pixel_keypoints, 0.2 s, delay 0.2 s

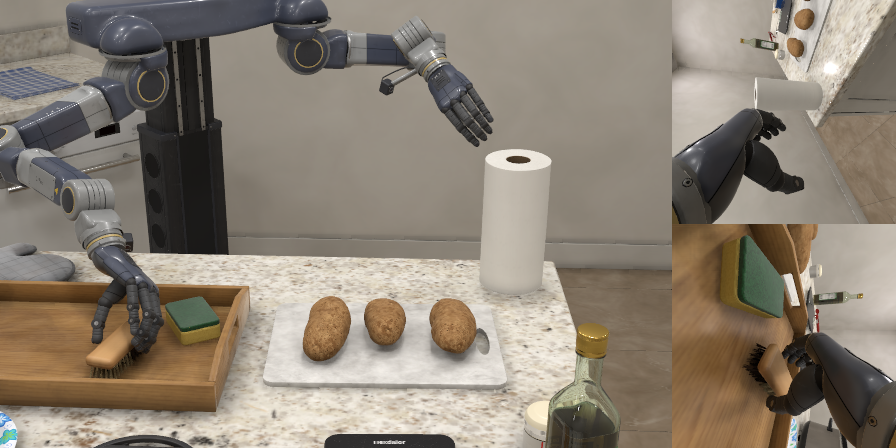R -325 174 1437, -20 95 -26, 95 12 -30, 64, tips 15 7 124, 21 86 126, 4 86 126, -12 86 122, -27 89 109. L 271 -179 1852, 67 72 20, 8 -34 94, 79, tips 15 0 125, 21 -94 125, 4 -94 125, -12 -94 122, -28 -94 107. Camera 761, -1 -92 -39

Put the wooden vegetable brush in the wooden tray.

R299495488253602489304614487t500500500i500500500m500500500r500500500l500500500 L598294500636352502639372499t500501500m500500500r500500500l500498500
